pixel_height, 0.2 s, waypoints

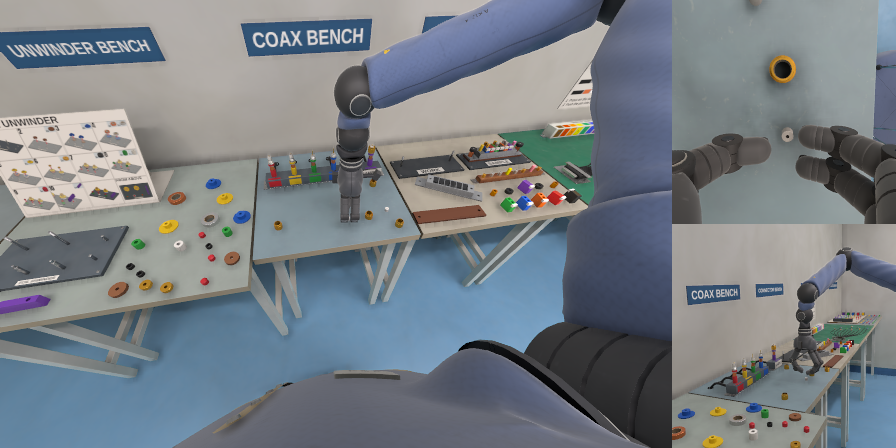R 38 529 496, 0 100 0, 1 0 -100, 23, tips 0 -23 159, 15 22 160, -15 22 160. Base. Camera 565, 0 77 64, 100 0 0

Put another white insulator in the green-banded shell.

R347216007500500500486t500507500i500491500m500493500 B499500500
